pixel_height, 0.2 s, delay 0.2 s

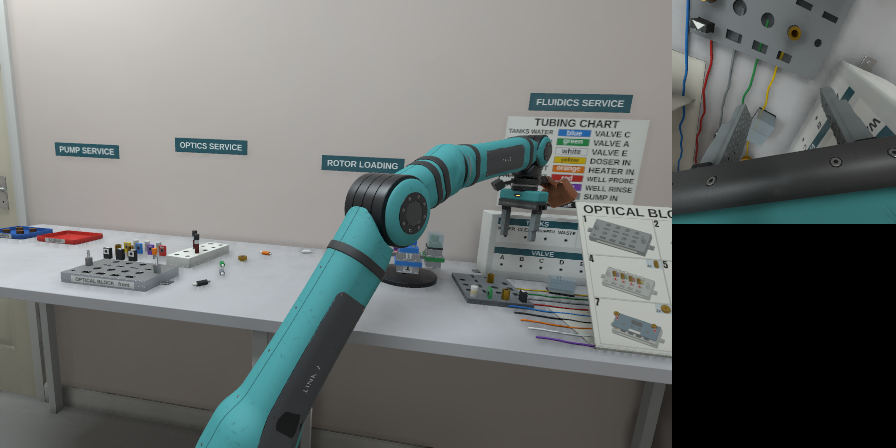R 510 154 901, 0 100 0, -44 0 90, 71. Base. Camera 312, 1 17 99, 100 -5 0

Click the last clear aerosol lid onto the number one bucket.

R558255106500579500500 B500500500
